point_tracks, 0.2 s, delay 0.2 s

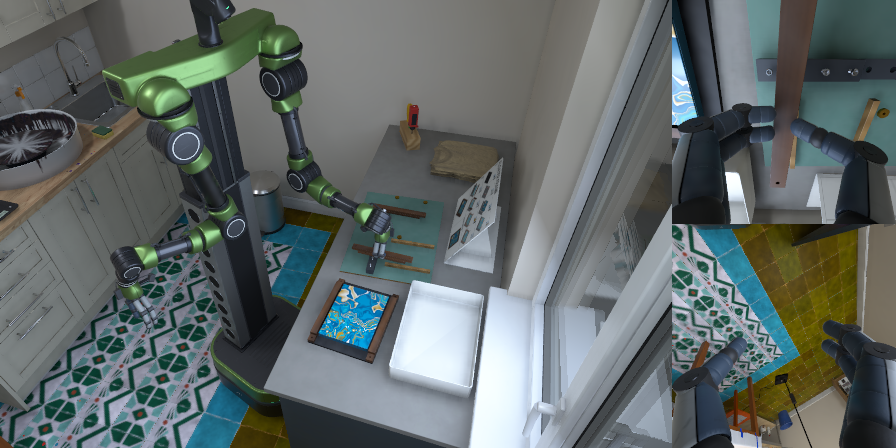R -619 303 1554, 21 89 41, 74 13 -66, 84, tips 0 -51 146, 12 50 147, -12 50 147. L 178 110 1867, 4 74 68, 35 -64 68, 14, tips 0 15 129, 12 -16 130, -12 -16 130. Base. Camera 1443, -3 -74 -67
0: (128.2, 286.0, 1.505)
1: (134.8, 313.1, 1.588)
2: (150.3, 321.5, 1.520)
3: (0.000, -0.051, 0.146)
4: (0.012, 0.050, 0.147)
5: (-0.012, 0.050, 0.147)
10: (382.0, 228.9, 1.786)
11: (382.3, 248.5, 1.879)
12: (379.8, 254.6, 1.855)
13: (0.000, 0.015, 0.129)
14: (0.012, -0.016, 0.130)
15: (-0.012, -0.016, 0.130)
base: (0.000, 0.000, 0.000)

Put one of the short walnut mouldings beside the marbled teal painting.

0: (128.2, 286.1, 1.505)
1: (134.8, 313.1, 1.588)
2: (150.3, 321.5, 1.520)
4: (0.012, 0.051, 0.147)
10: (370.9, 248.6, 1.739)
11: (371.1, 269.2, 1.826)
12: (369.3, 272.9, 1.813)
13: (0.000, 0.010, 0.126)
14: (0.012, -0.011, 0.128)
15: (-0.012, -0.011, 0.128)
